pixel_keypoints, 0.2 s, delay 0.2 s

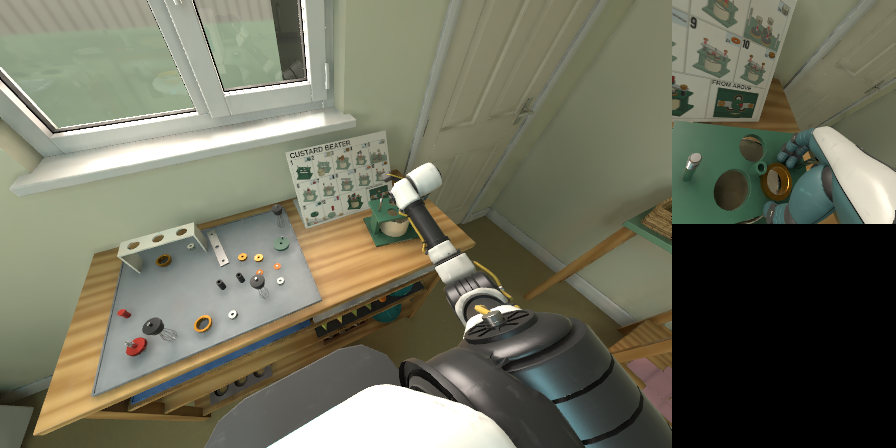R 263 -64 812, 2 67 74, 34 -70 63, 50, tips 15 13 124, 24 78 125, 7 78 125, -11 43 56, -22 42 51. Base. Head -25 48. Camera 1542, 0 -67 -74

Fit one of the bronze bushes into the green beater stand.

R581424469571478467573455478t500500500i500502500m500502500r500498503l500499502 B500500500
